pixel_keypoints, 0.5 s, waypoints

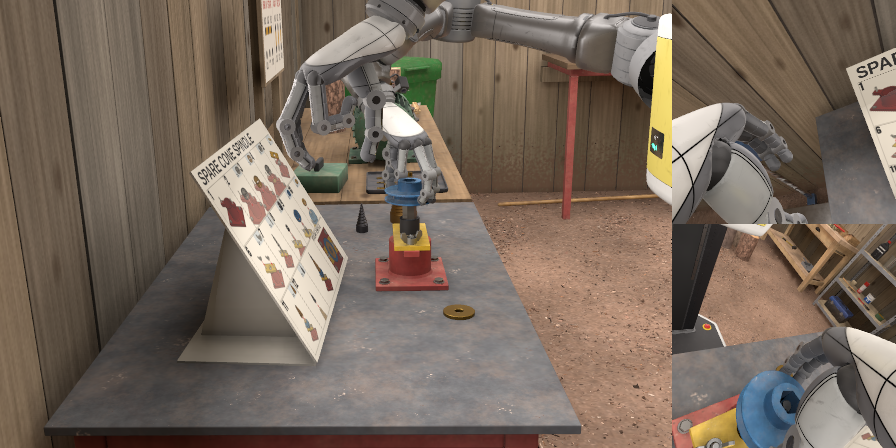R 122 -57 1288, 3 96 29, 55 22 -80, 75, tips 11 5 134, 26 97 135, 7 96 135, -12 47 60. L 1 -80 850, 4 96 29, 95 -12 28, 54, tips 13 -16 134, 25 -86 136, 7 -86 135, -11 -44 72. Base. Camera 474, -3 -96 -29

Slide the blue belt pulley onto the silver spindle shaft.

R571343500557443496587457505t500536495i499481499m500481497r500499500 L496225500529387499470395500t500500500m500500500r500500499 B500500500
